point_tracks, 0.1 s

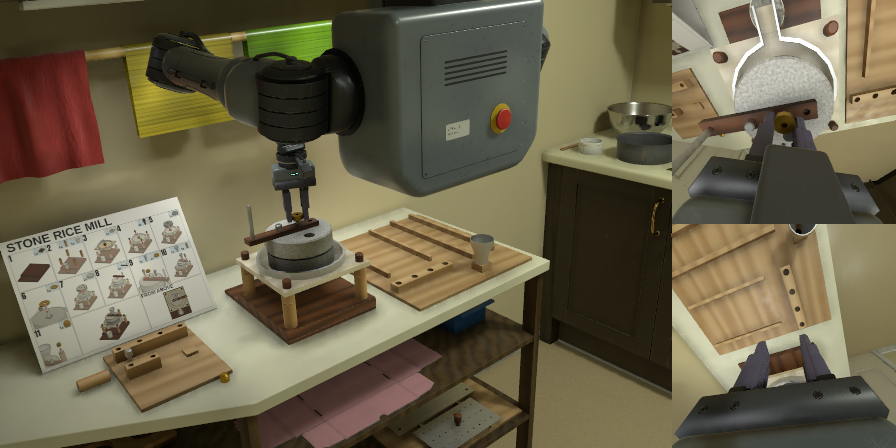R 170 -103 1573, 7 92 38, 45 31 -84, 44. L -91 -22 1477, 7 92 38, 98 -14 17, 28. Base. Camera 776, -6 -93 -37
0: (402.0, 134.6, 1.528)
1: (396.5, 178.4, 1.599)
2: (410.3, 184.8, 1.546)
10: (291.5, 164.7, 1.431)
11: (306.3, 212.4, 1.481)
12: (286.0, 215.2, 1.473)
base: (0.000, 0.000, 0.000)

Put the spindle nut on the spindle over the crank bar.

10: (291.6, 165.7, 1.432)
11: (300.5, 214.2, 1.479)
12: (292.1, 215.3, 1.476)
